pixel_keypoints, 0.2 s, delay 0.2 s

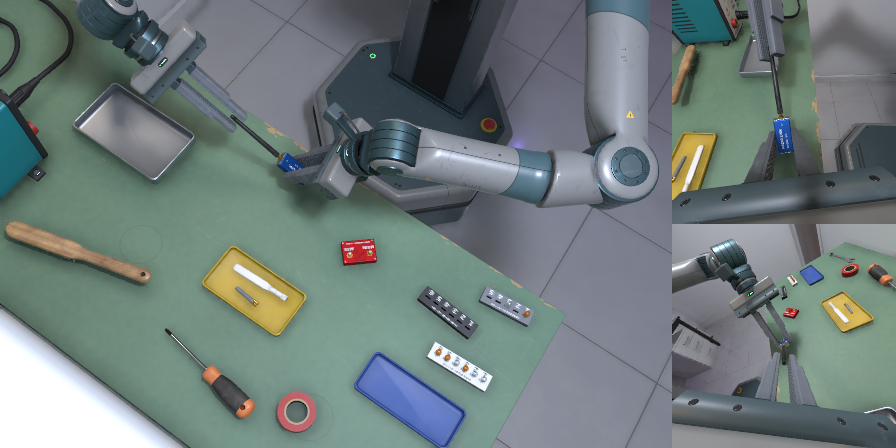R -171 -178 1166, 67 56 48, -71 66 23, 16. L -70 -97 1228, -60 6 79, 42 -82 38, 27. Camera 1156, 6 -39 -92

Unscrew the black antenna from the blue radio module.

R344271500403335502395348499 L501404500463411496457424504
